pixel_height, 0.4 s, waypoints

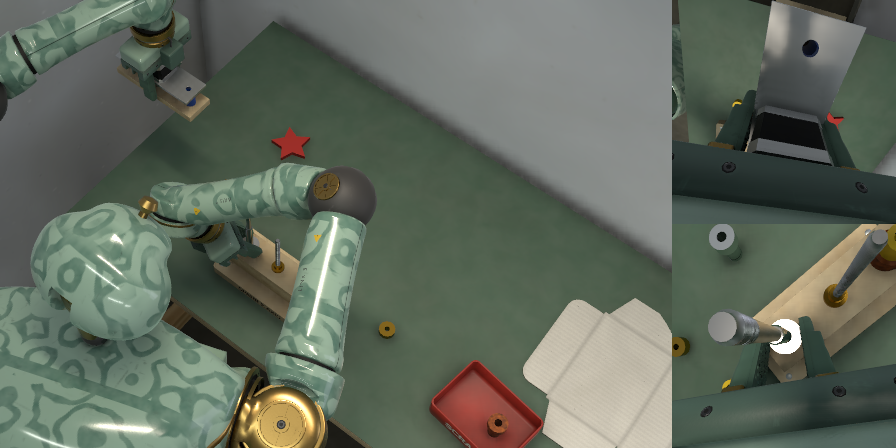R -81 1497 831, 50 84 21, 41 -1 -91, 29. L -226 1343 1041, 0 100 0, 60 0 80, 48. Base. Camera 1578, 4 86 50, 100 -4 0

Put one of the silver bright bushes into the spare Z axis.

R248241082501547501471 L161080237500500500490 B500500500
